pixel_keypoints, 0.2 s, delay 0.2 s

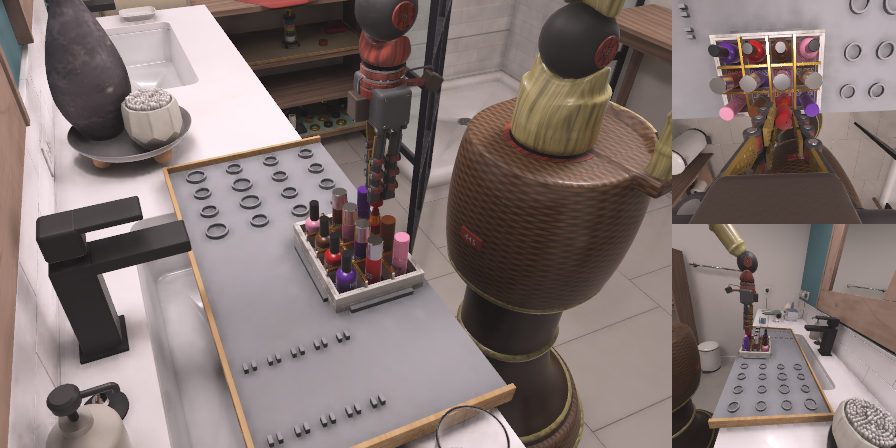R 66 -64 880, 0 78 63, -38 -58 72, 22. Base. Camera 648, 0 -78 -63

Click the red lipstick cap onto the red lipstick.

R543343506544450509536434501 B500500500
